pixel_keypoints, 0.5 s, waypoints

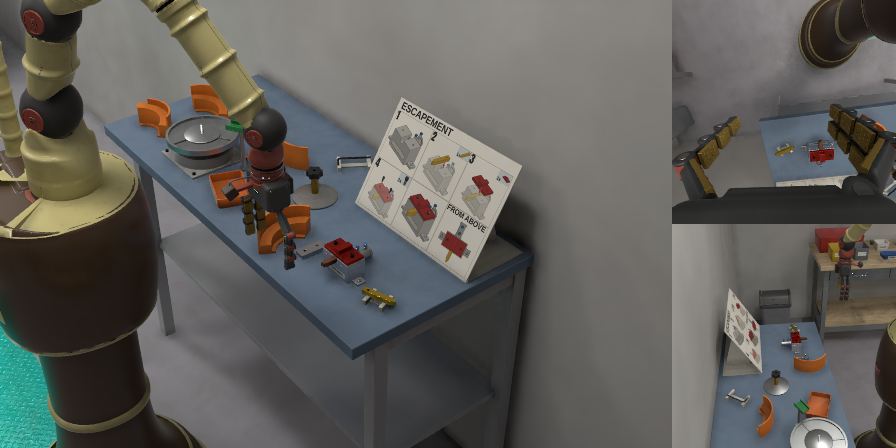R -128 52 1892, 1 82 58, -51 -49 70, 132. Base. Camera 1380, -1 -82 -58

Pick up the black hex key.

R433462501454565501419508501 B525583498
